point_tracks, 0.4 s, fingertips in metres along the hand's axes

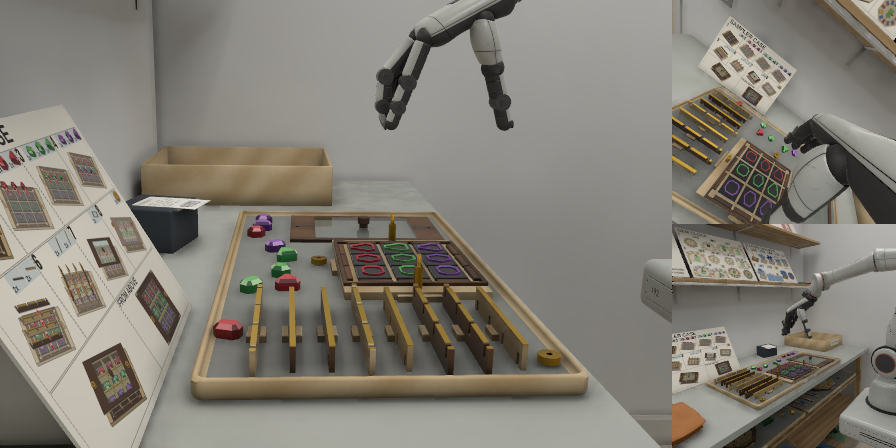R 158 -151 1003, -2 97 23, -100 0 -7, 136, tips 21 -16 175, 30 148 177, 6 149 178, -18 150 173, -40 147 146. Base. Camera 332, 2 -97 -23
0: (451.6, 28.8, 0.975)
1: (500.7, 117.2, 1.009)
2: (392.1, 115.7, 0.997)
3 thumb: (0.021, -0.016, 0.175)
4 index: (0.030, 0.148, 0.177)
5 middle: (0.006, 0.149, 0.178)
6 ring: (-0.018, 0.150, 0.173)
7 little: (-0.040, 0.147, 0.146)
base: (0.000, 0.000, 0.000)

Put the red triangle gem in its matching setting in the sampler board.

0: (450.5, 46.0, 0.980)
1: (499.3, 133.4, 1.014)
2: (391.3, 132.1, 1.003)
3 thumb: (0.021, -0.015, 0.175)
base: (0.000, 0.000, 0.001)
